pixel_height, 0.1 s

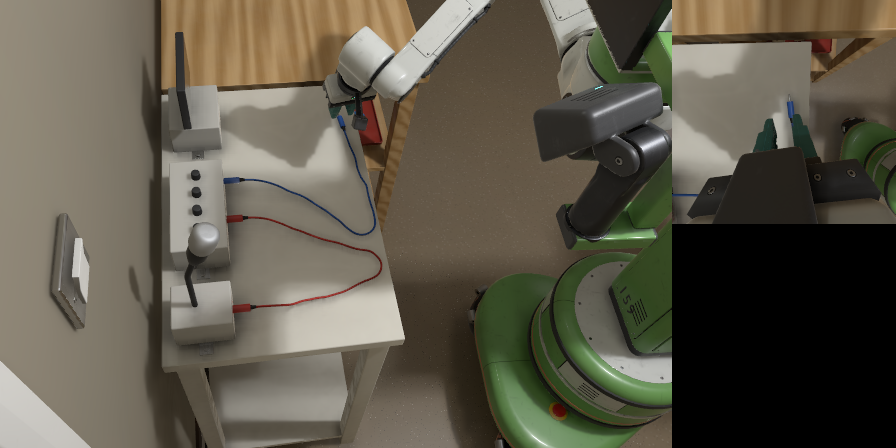R 80 954 909, -11 94 32, 94 0 33, 25. Base. Camera 1024, 6 84 55, 100 -7 0

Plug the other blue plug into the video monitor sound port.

R344105070500507500503 B500500500
